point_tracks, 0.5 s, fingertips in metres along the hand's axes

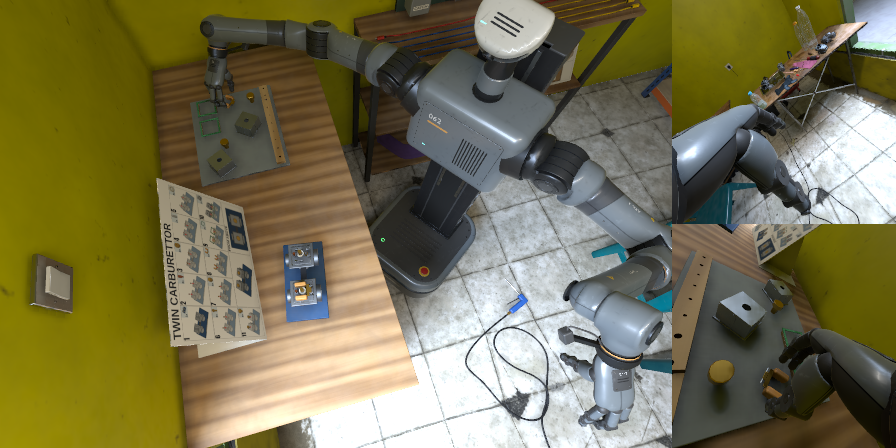R -390 -456 1310, 4 39 92, -35 87 -35, 57, tips 17 10 124, 27 83 125, 6 83 124, -13 40 66. L 487 331 740, 3 39 92, -16 -91 39, 96, tips 17 13 122, 29 -106 123, 6 -107 125, -18 -107 121. Base. Camera 1064, -3 -39 -92
0: (214.2, 68.8, 1.199)
1: (230.4, 87.0, 1.323)
2: (220.6, 103.0, 1.296)
3 thumb: (0.017, 0.010, 0.124)
4 index: (0.027, 0.083, 0.125)
5 middle: (0.006, 0.083, 0.124)
6 ring: (-0.013, 0.040, 0.066)
10: (617.8, 389.4, 0.629)
11: (565.4, 357.4, 0.762)
12: (589.4, 419.8, 0.717)
13 thumb: (0.017, 0.013, 0.122)
14 index: (0.029, -0.106, 0.123)
15 middle: (0.006, -0.107, 0.125)
16 ring: (-0.018, -0.107, 0.121)
base: (0.000, 0.000, 0.000)

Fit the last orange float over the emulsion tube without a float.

0: (214.5, 72.8, 1.212)
1: (230.5, 90.6, 1.336)
2: (220.5, 106.4, 1.308)
4 index: (0.026, 0.083, 0.125)
10: (617.7, 389.5, 0.629)
11: (565.3, 357.5, 0.762)
12: (589.4, 419.9, 0.717)
